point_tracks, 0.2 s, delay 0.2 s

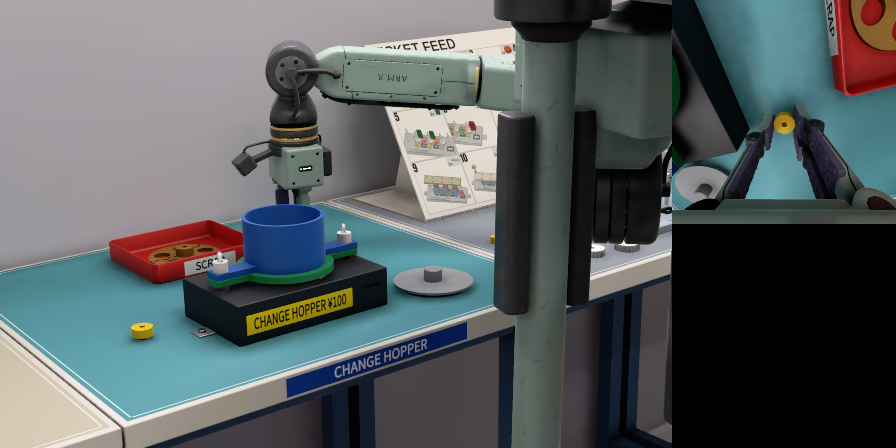R -51 32 1504, 3 96 28, -35 -25 90, 24. Base. Camera 479, -3 -96 -28
0: (294.4, 161.3, 1.470)
1: (303.0, 251.0, 1.485)
2: (292.8, 242.3, 1.524)
base: (0.000, 0.000, 0.000)

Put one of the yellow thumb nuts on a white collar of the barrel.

0: (298.1, 113.3, 1.438)
1: (308.4, 202.4, 1.466)
2: (295.9, 200.8, 1.476)
